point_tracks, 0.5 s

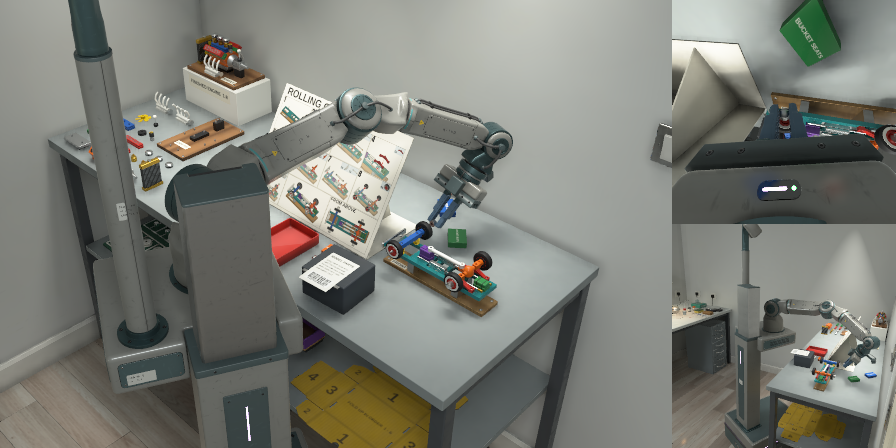R 234 -9 1867, -54 80 26, 69 60 -40, 14. Base. Camera 1134, 0 -82 -57
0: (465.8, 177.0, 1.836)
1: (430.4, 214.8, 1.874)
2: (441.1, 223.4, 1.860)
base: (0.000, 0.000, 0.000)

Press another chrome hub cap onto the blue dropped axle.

0: (463.9, 179.6, 1.835)
1: (430.7, 219.0, 1.871)
2: (437.1, 224.2, 1.863)
